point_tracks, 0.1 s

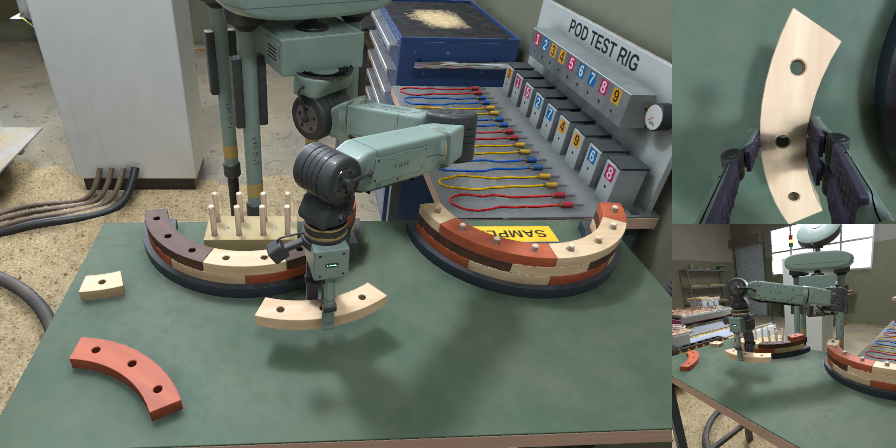R -20 134 819, -3 82 57, -24 -56 79, 46. Base. Camera 636, 4 -82 -58
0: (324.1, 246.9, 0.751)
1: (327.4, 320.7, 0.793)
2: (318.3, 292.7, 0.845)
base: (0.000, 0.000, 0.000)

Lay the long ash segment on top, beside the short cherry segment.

0: (313.7, 211.5, 0.780)
1: (318.2, 281.8, 0.828)
2: (307.4, 260.9, 0.870)
